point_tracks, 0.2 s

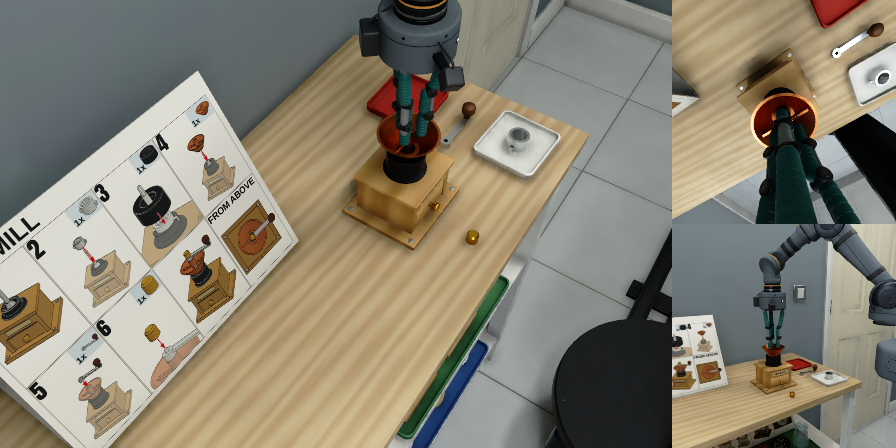R 103 -135 978, 2 61 79, 42 -73 54, 19. Camera 864, -1 -61 -80
0: (414.3, 59.9, 0.883)
1: (403.2, 136.3, 0.967)
2: (413.0, 118.5, 0.989)

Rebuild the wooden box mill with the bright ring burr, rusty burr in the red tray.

0: (415.9, 42.5, 0.861)
1: (405.4, 120.2, 0.948)
2: (413.3, 106.3, 0.964)
